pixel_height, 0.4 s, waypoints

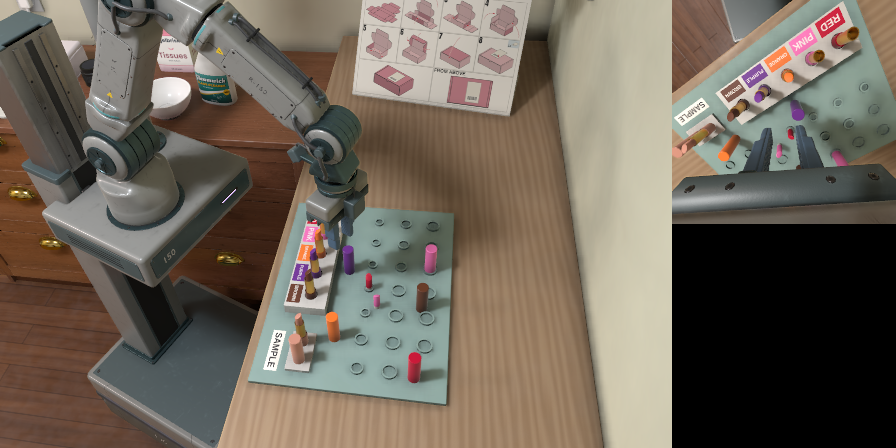R -42 778 713, -1 100 1, 61 0 80, 28. Camera 912, -5 72 69, 100 6 0

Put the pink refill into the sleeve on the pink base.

R376285070500499499500
